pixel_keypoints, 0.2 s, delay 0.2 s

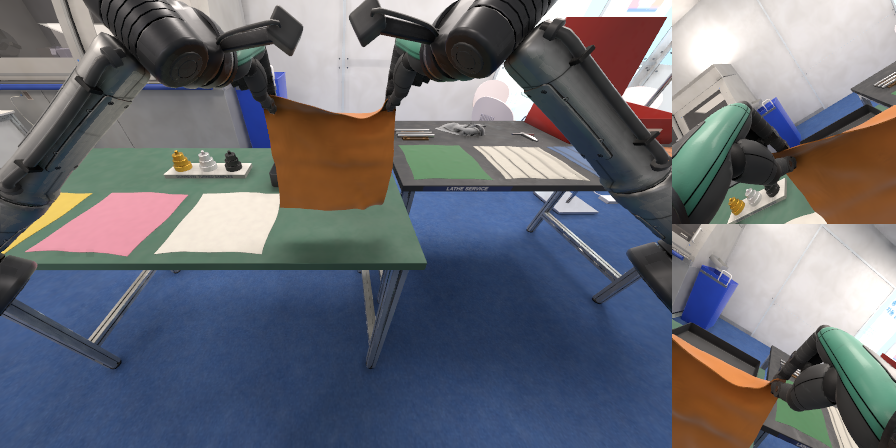R 96 -217 389, -10 25 96, 0 -97 25, 0, tips 15 38 125, 18 48 125, 7 45 63, -10 43 56, -22 42 51. L -112 -212 390, 10 23 97, 0 97 -24, 0, tips 15 -40 125, 17 -51 125, 7 -45 63, -10 -43 56, -22 -42 51. Base. Head 0 28. Camera 395, 0 -75 -66

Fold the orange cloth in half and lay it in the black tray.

R587199505554320503553306504t502520493i503482491m500499501r500500500l500500500 L399208505434325503435310503t502481492i504520491m500500500r500500500l501500500 B558506500
